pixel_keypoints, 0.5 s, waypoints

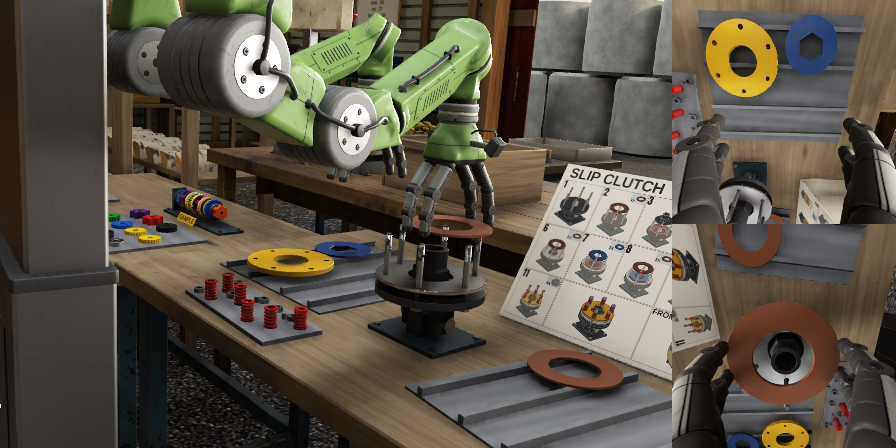R 172 -5 1133, -5 98 21, -79 9 -60, 121, tips 19 -69 148, 18 68 148, -18 67 147, -18 -69 148. L 62 -101 1446, -5 97 22, 79 -9 61, 126, tips 18 74 147, 18 -74 147, -18 -74 146, -18 75 147. Base. Camera 1250, 6 -97 -22

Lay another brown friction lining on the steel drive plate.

R605374515626484511568494520t500512503i500484504m500482504r500519504 L535329500t500500500i500500500m500499500r500500500 B500500500
